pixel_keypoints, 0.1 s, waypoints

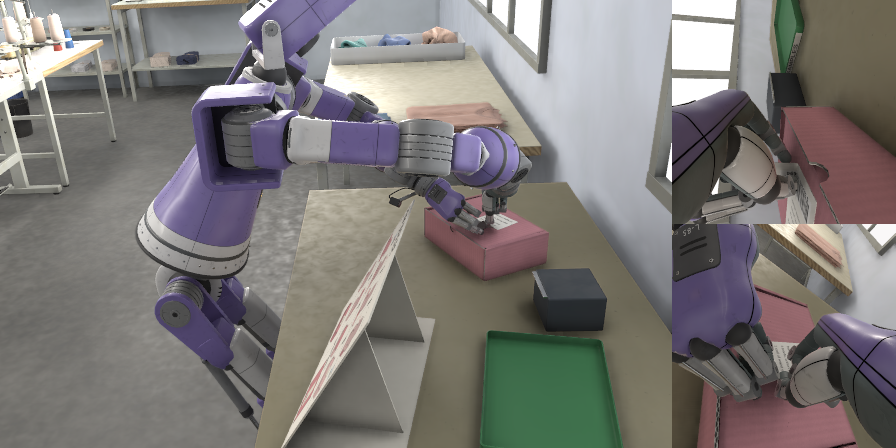R 351 2 1548, 6 88 46, 9 -47 88, 0, tips 19 57 115, 21 42 64, 6 40 64, -10 38 59. L 320 10 1554, 81 51 28, -13 -31 94, 7, tips 12 -30 124, 15 -60 126, 6 -44 74, -10 -40 66. Base. Camera 1579, -5 -90 -43

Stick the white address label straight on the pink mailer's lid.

R655428501653503500652497500t501503498i500499500m500499500r500500500 L598462502635500504640508500t503504501i501507499m500500499r500500500 B500500500
